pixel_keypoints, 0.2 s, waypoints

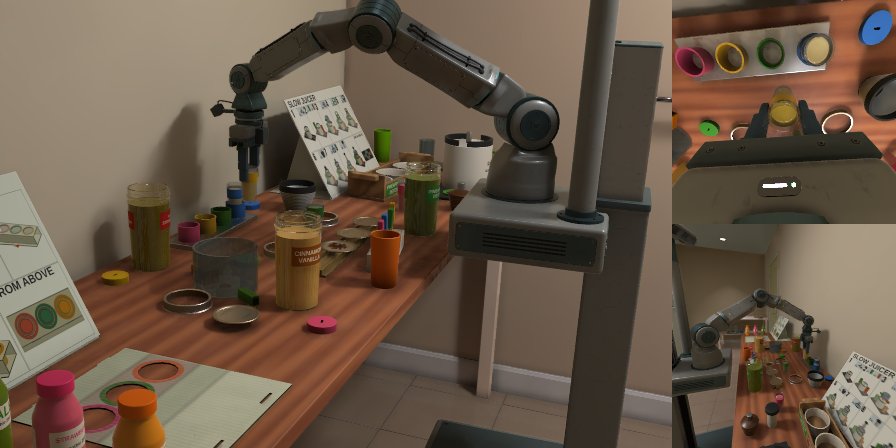R -206 -118 1936, -3 96 28, 36 -25 90, 41. Base. Camera 569, 3 -96 -28

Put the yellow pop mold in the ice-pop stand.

R392352485387431486397425483 B500500500
